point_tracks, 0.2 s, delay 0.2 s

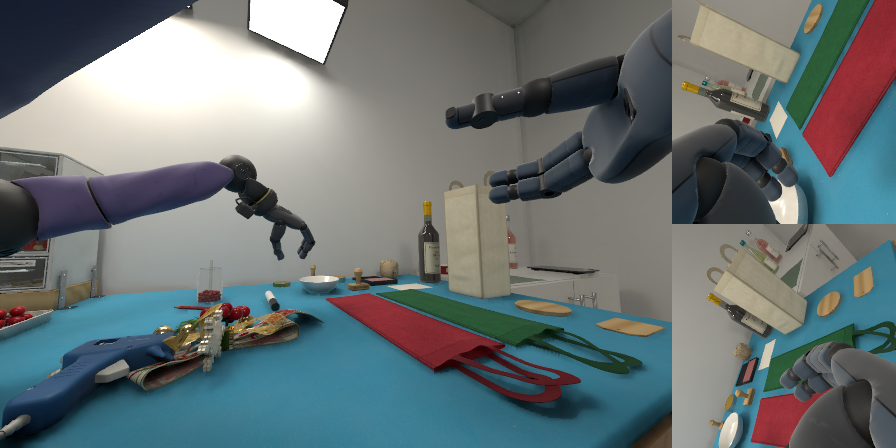R 136 -62 202, -64 13 76, 72 45 53, 83, tips 17 -11 104, 26 92 107, 7 92 107. L -102 66 514, -5 94 34, -92 9 -37, 32, tips 16 -16 106, 26 -64 107, 7 -64 107. Camera 145, 0 -100 8
0: (764.1, 66.3, 0.111)
1: (461.7, 114.5, 0.175)
2: (504.0, 185.3, 0.229)
3: (0.017, -0.011, 0.104)
4: (0.026, 0.092, 0.107)
5: (0.007, 0.092, 0.107)
10: (289.4, 200.8, 0.473)
11: (279.0, 253.3, 0.504)
12: (301.6, 250.3, 0.523)
13: (0.016, -0.016, 0.106)
14: (0.026, -0.064, 0.107)
15: (0.007, -0.064, 0.107)

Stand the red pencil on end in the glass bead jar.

0: (763.6, 66.1, 0.111)
1: (461.6, 114.3, 0.175)
2: (503.8, 185.0, 0.229)
10: (273.6, 215.0, 0.488)
11: (264.8, 268.5, 0.503)
12: (288.0, 265.1, 0.522)
13: (0.016, -0.017, 0.106)
